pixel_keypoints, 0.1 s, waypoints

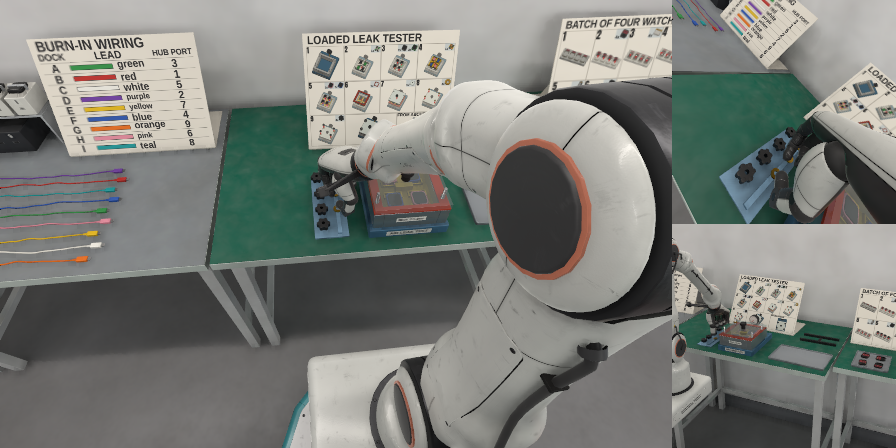R 2 -56 820, 0 59 81, -47 -71 52, 9, tips 24 45 155, 25 89 157, 9 61 105, -14 57 94, -31 55 84. Base. Head -6 54. Camera 673, 0 -59 -81

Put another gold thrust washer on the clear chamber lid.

R500415506504475503496460508t500500500i500499501m500501500r500500499l500500500 B500500500 E500500
